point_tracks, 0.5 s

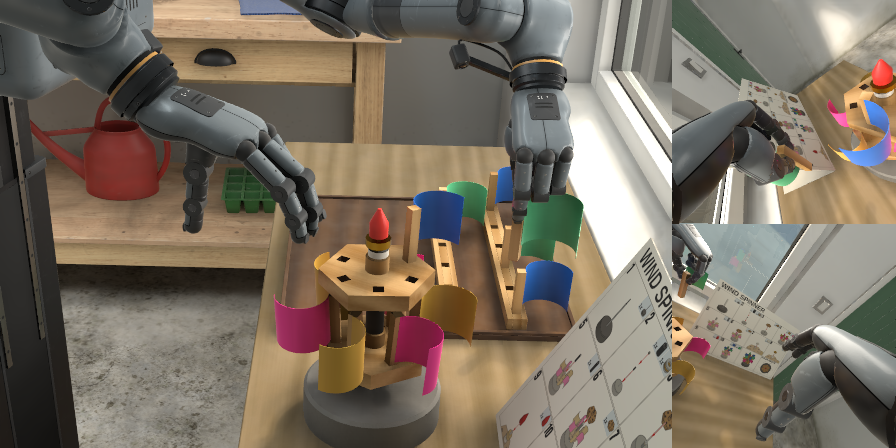R -78 -6 937, 19 90 40, 94 -4 -35, 96, tips 17 -13 122, 29 106 123, 6 107 125, -18 107 121. L 218 -19 1199, -2 91 42, -4 -42 91, 0, tips 16 -35 123, 24 -56 124, 6 -45 64, -13 -42 56. Base. Camera 812, 2 -88 -47
0: (218.6, 91.0, 0.889)
1: (192.9, 219.0, 0.957)
2: (308.6, 213.4, 0.917)
3: (0.017, -0.013, 0.122)
4: (0.029, 0.106, 0.123)
5: (0.006, 0.107, 0.125)
6: (-0.018, 0.107, 0.121)
10: (532.8, 108.3, 1.149)
11: (520.5, 203.3, 1.208)
12: (524.1, 210.3, 1.190)
13: (0.016, -0.035, 0.123)
14: (0.024, -0.056, 0.124)
15: (0.006, -0.045, 0.064)
16: (-0.013, -0.042, 0.056)
base: (0.000, 0.000, 0.000)

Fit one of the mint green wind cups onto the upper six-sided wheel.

0: (218.6, 90.7, 0.890)
1: (192.9, 218.8, 0.958)
2: (308.6, 213.1, 0.917)
4: (0.029, 0.106, 0.124)
10: (445.2, 98.1, 1.096)
11: (437.7, 198.3, 1.154)
12: (438.0, 205.4, 1.136)
13: (0.022, -0.051, 0.117)
14: (0.023, -0.041, 0.118)
16: (-0.013, -0.043, 0.056)
base: (0.000, 0.000, 0.001)
